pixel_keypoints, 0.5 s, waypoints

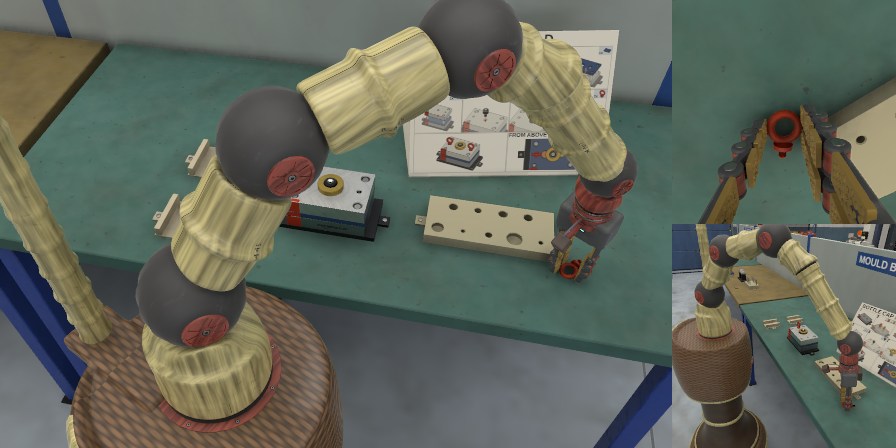R 441 79 1158, 11 58 81, -70 -53 48, 33. Base. Camera 1807, -2 -67 -75

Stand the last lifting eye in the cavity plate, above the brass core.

R767426418758509420734487420 B500500500
